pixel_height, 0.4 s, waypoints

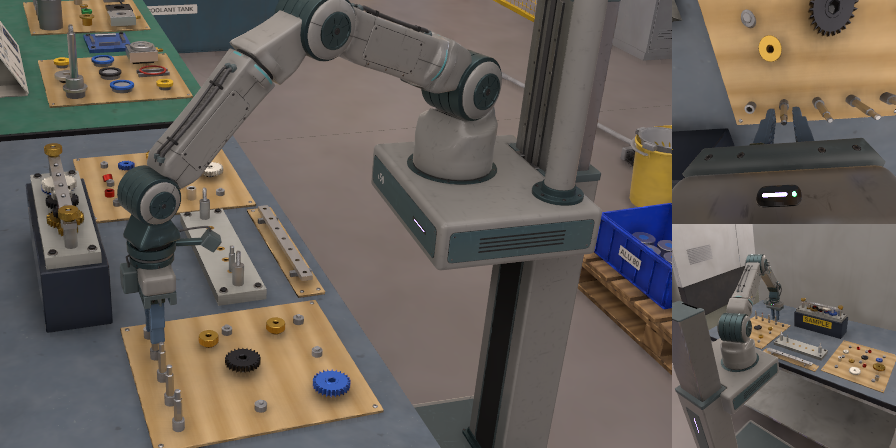R -231 818 1217, 0 100 0, 35 0 -94, 24. Base. Camera 870, 2 46 89, 100 -5 0

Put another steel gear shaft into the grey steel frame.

R154334042500500500500 B500500500
